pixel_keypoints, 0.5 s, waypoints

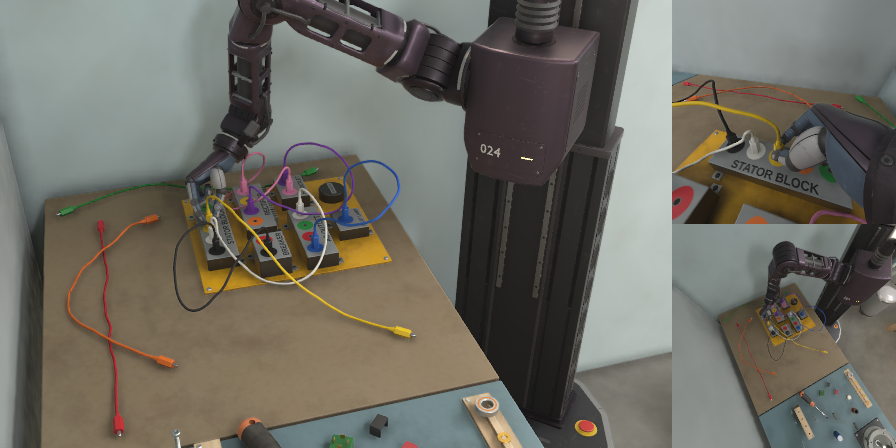R -220 -14 1456, 15 98 -10, -98 13 -18, 0, tips 13 32 104, 14 49 106, 6 37 53, -8 36 47, -19 35 43. Base. Camera 829, -1 -84 -55

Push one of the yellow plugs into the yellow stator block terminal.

R367389502380488502369490502t503531482i506467480r500500500l500500500 B500500500
